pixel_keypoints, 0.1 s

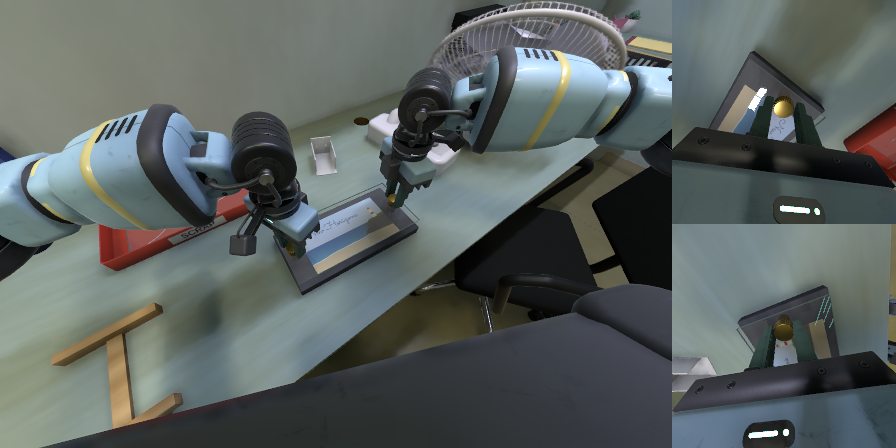R 131 -60 502, -1 59 81, 38 75 -54, 26. L -83 42 428, 0 59 81, -82 -46 34, 29. Base. Camera 1188, 0 -59 -81

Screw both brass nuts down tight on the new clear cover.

R571390502547448500567468502 L443468502442527489470535511 B500500500
